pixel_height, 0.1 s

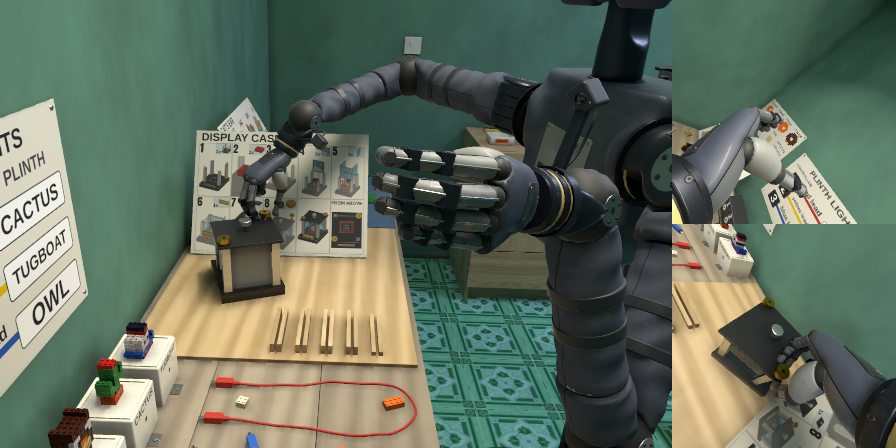R -141 456 1102, 0 100 1, -87 1 -49, 31, tips 15 24 124, 24 70 125, 6 69 125, -10 41 62, -22 40 57. L 48 127 419, -99 -14 9, 6 22 97, 96, tips 15 12 123, 21 -106 124, 4 -106 125, -13 -107 122, -28 -104 102. Base. Camera 608, 1 40 92, 100 -3 0

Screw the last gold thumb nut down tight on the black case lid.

R264211153500466500499t500500500i500499500m500500500r500500501l500500502 L391160481 B500500500
